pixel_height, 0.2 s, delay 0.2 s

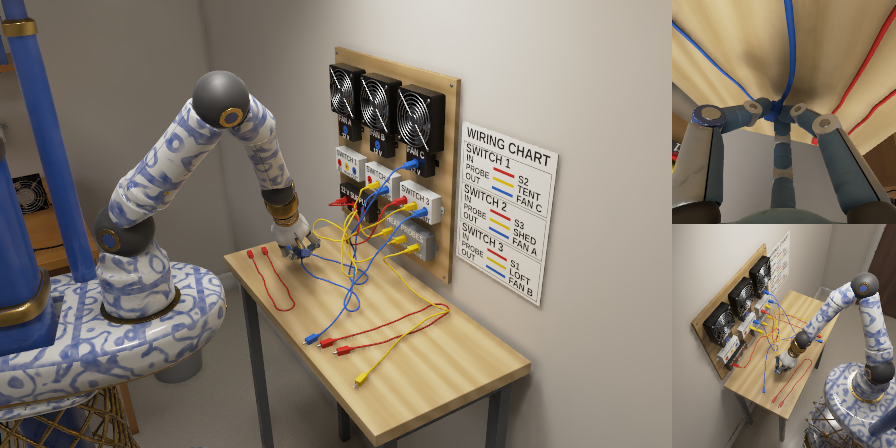R -128 725 1323, 8 89 45, -100 4 9, 5, tips 0 -22 145, 2 0 145, -7 2 148. Base. Camera 771, -2 44 90, 100 4 0

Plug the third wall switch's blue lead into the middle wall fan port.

R295252050500502500521t500521490i472485475m533483472 B500500500
